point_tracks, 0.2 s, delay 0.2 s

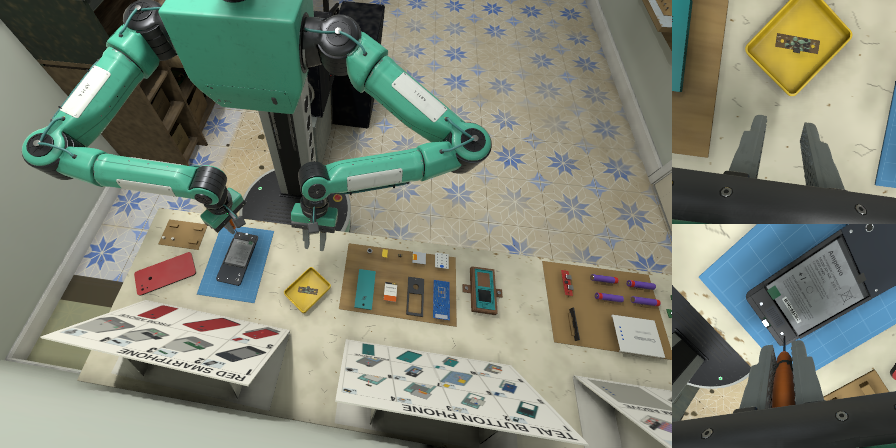R -296 8 982, 2 48 88, -58 72 -38, 15. L -58 56 920, -4 74 67, -99 -14 9, 31. Base. Camera 1751, -2 -48 -88
0: (219.7, 203.9, 0.877)
1: (237.0, 221.5, 0.989)
2: (228.8, 230.2, 0.976)
10: (313.6, 209.6, 0.840)
11: (304.5, 242.3, 0.923)
12: (322.9, 245.0, 0.918)
base: (0.000, 0.000, 0.000)

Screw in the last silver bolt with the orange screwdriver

0: (220.1, 203.5, 0.878)
1: (232.6, 222.6, 0.988)
2: (234.1, 228.3, 0.979)
10: (313.6, 209.7, 0.841)
11: (304.5, 242.4, 0.923)
12: (322.9, 245.0, 0.918)
